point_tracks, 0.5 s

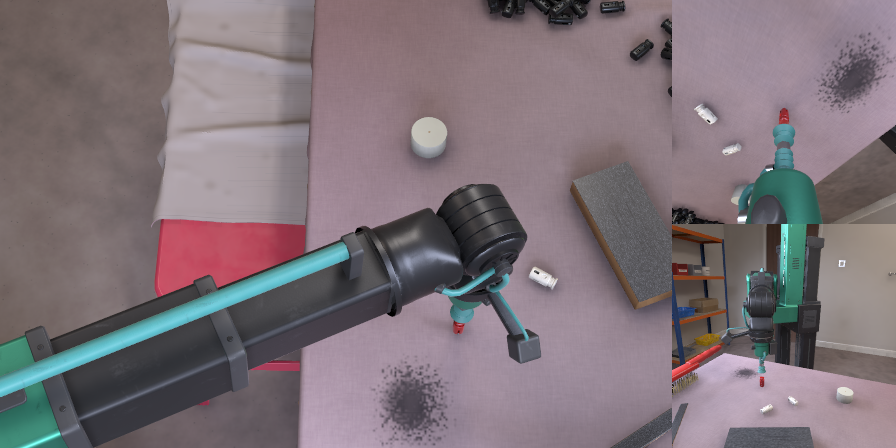R 132 92 1173, 2 45 89, -72 62 -30, 40. Camera 1881, -2 -45 -89
0: (471.5, 263.3, 1.066)
1: (480.6, 292.9, 1.182)
2: (441.1, 329.9, 1.164)

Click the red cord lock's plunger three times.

0: (467.8, 279.4, 1.100)
1: (477.1, 306.6, 1.216)
2: (438.7, 342.7, 1.198)
